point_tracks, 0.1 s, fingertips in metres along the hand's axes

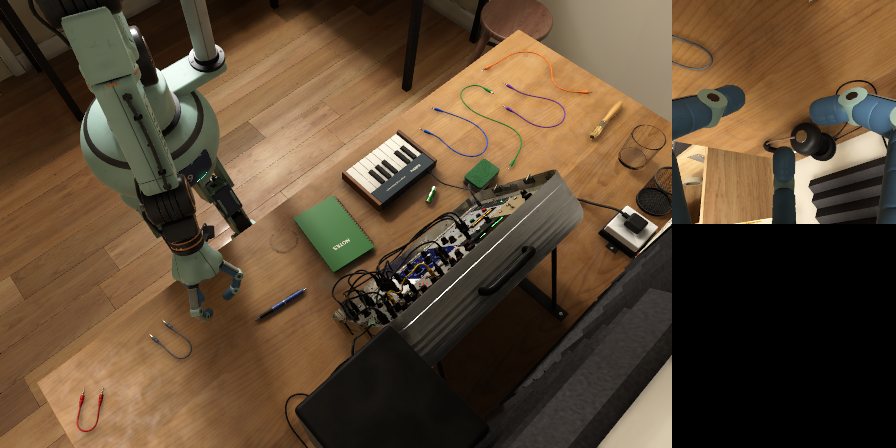R -242 160 1013, 17 80 57, 81 22 -55, 48, tips 0 -40 142, 25 14 133, -25 14 133. Base. Camera 1099, -3 -50 -87
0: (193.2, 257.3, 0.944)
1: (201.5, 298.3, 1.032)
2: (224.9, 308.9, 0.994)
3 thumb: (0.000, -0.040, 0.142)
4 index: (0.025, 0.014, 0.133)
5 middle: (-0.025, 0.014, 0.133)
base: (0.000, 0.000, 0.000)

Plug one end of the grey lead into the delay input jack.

0: (184.4, 263.8, 0.943)
1: (194.4, 302.8, 1.031)
2: (212.3, 312.2, 1.004)
3 thumb: (0.000, -0.028, 0.133)
4 index: (0.018, 0.010, 0.133)
5 middle: (-0.019, 0.011, 0.132)
